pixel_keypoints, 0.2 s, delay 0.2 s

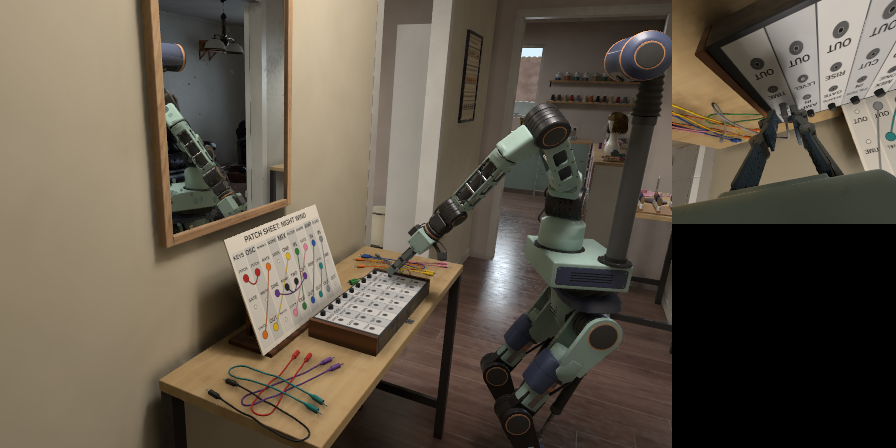R 196 144 1568, -55 64 54, -55 21 -81, 24. Base. Camera 1450, 3 -96 -28

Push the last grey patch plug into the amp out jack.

R584496497563530494559536493 B500500500
